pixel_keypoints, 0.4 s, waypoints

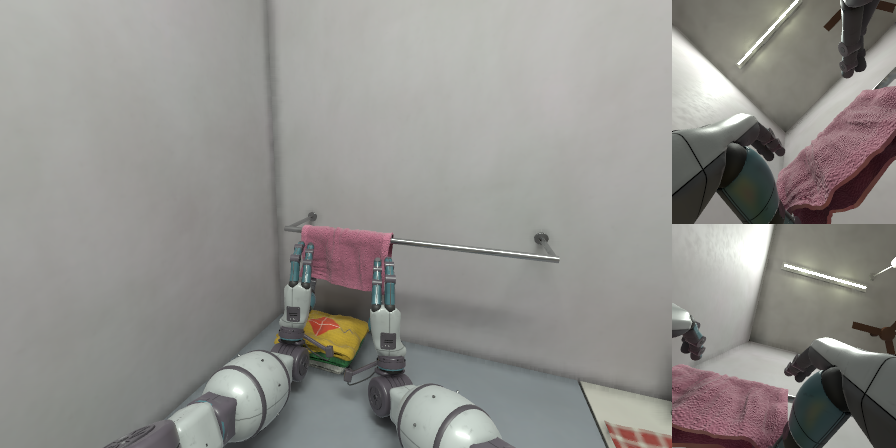R 108 144 809, 4 -71 70, -3 -70 -71, 119, tips 21 -14 152, 30 128 154, 5 130 154. L -71 108 883, 16 -72 68, 8 70 71, 103, tips 22 2 154, 30 -119 155, 6 -124 155. Base. Head 9 14. Camera 1403, 0 -97 -25

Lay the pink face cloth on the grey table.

R545653500t500500500i500501500m500500500 L462617496475577493470539502t500496500i500507500m500507500 B500500500
